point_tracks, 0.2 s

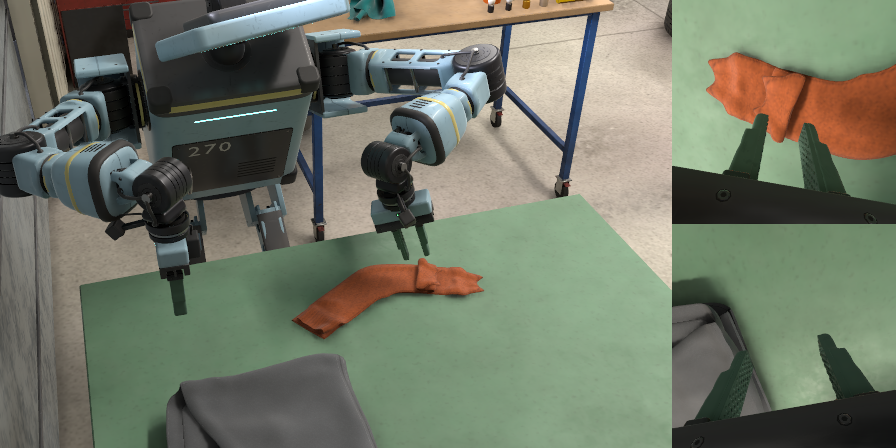R -262 119 1415, 2 86 51, -24 -49 84, 61. L 154 52 1653, 30 79 54, -95 21 23, 30. Base. Camera 1091, 0 -81 -59
0: (168.5, 233.1, 1.354)
1: (179.5, 308.6, 1.381)
2: (175.4, 281.2, 1.449)
10: (398.2, 200.2, 1.588)
11: (402.0, 252.1, 1.659)
12: (426.9, 247.0, 1.647)
base: (0.000, 0.000, 0.000)

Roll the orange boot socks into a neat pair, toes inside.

0: (168.7, 233.1, 1.354)
1: (179.6, 308.6, 1.381)
2: (175.5, 281.2, 1.449)
10: (404.0, 203.0, 1.593)
11: (404.5, 254.8, 1.664)
12: (428.8, 251.2, 1.653)
